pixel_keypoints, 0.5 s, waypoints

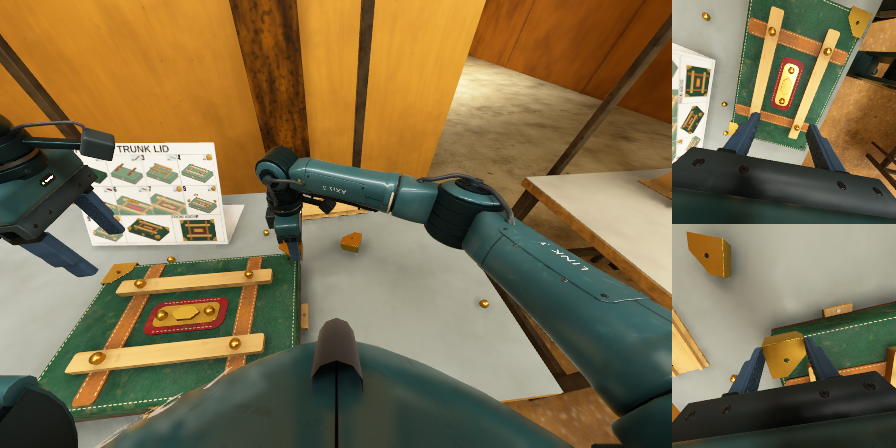R -95 52 537, 2 71 70, 10 70 -71, 55. L -332 30 312, 0 70 71, 17 70 -69, 64. Base. Head 0 45. Camera 547, 0 -71 -71

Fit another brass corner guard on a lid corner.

R448479524457519513456549529 L174420499 B500500500 E499500
